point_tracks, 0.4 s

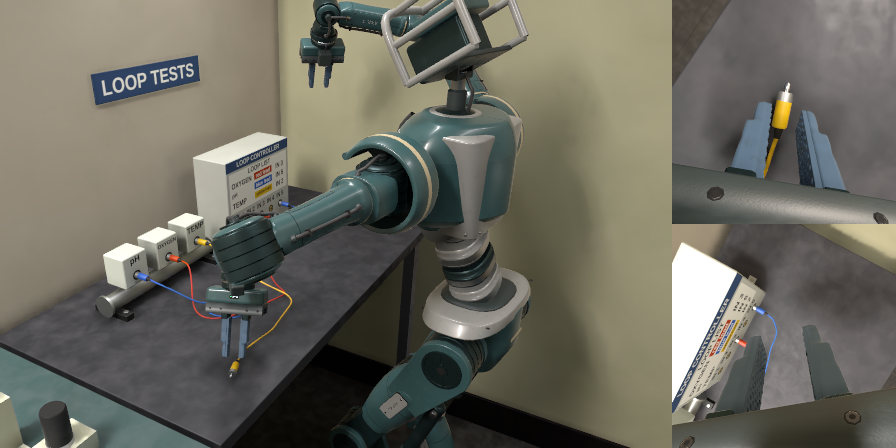R -47 -386 1542, -11 67 74, 97 -7 21, 30. L -196 244 1094, -6 100 -1, -99 -6 9, 21. Base. Camera 1524, 2 -91 -42
0: (322.1, 41.4, 1.454)
1: (308.7, 81.4, 1.537)
2: (326.9, 81.1, 1.548)
10: (237.2, 287.4, 1.095)
11: (222.9, 348.7, 1.096)
12: (243.9, 350.4, 1.092)
base: (0.000, 0.000, 0.000)

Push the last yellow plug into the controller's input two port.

0: (322.0, 41.4, 1.454)
1: (308.7, 81.4, 1.537)
2: (326.9, 81.1, 1.548)
10: (237.3, 299.6, 1.104)
11: (223.3, 360.4, 1.105)
12: (244.1, 362.1, 1.101)
